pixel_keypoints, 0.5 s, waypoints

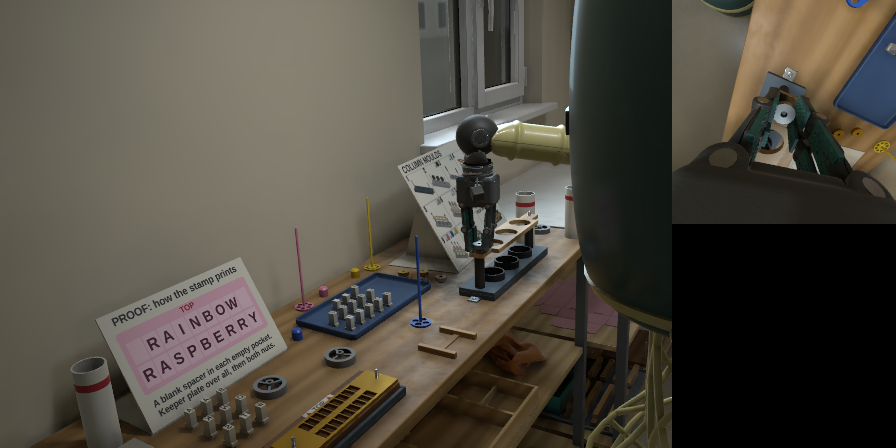R 311 38 1352, 8 96 28, -86 -7 50, 22. Camera 558, -8 -96 -27

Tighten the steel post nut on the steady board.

R641445499645527496637522501
